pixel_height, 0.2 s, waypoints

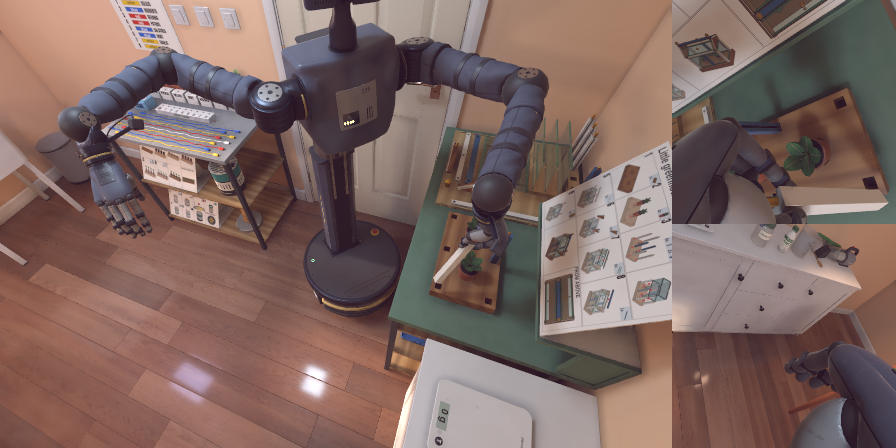R -517 555 497, 0 100 0, 45 0 -90, 96, tips 15 -12 123, 21 106 124, 4 106 125, -13 107 122, -28 104 102. L 282 686 444, -39 90 20, -92 -40 1, 7, tips 15 -28 124, 16 -55 126, 7 -45 63, -10 -43 56, -22 -42 51. Base. Camera 913, -6 79 61, 100 8 0

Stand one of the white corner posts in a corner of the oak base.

R142212358t500500500i500500500r500500500 L465250197499496501493t501483495i503518493r500501500l500500500 B500500500
